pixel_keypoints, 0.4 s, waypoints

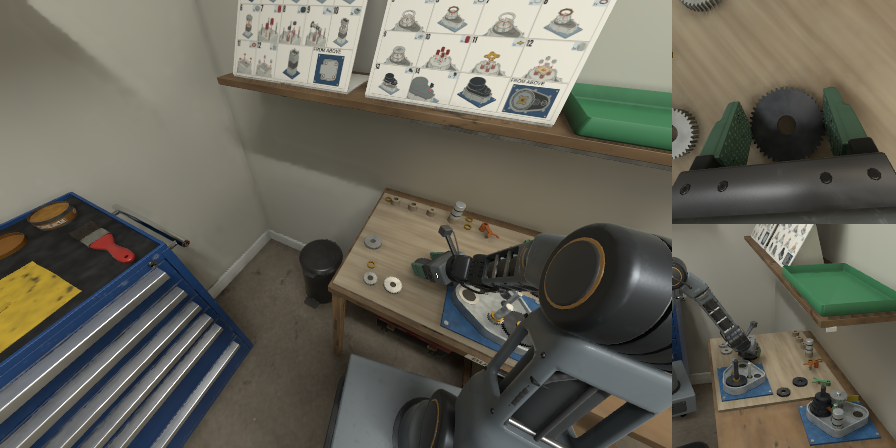R 271 119 674, -35 5 93, 86 -36 35, 67. Base. Camera 1408, 0 -69 -72

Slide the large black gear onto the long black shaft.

R655570374601569396621551395 B500500500
